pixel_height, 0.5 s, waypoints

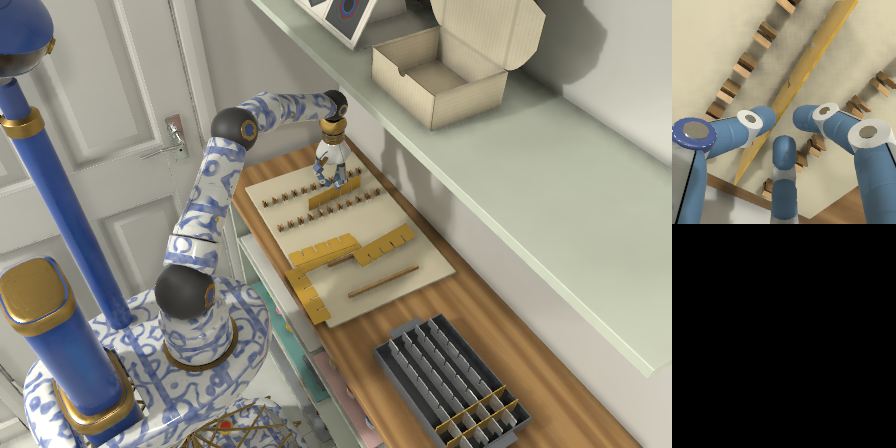R -21 1054 1188, 0 100 0, -57 0 82, 16, tips 0 -16 147, 14 8 147, -14 8 147. Base. Camera 1126, -1 72 70, 100 1 0

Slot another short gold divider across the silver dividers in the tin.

R333185054t500500500i499500499m499499500 B500500500
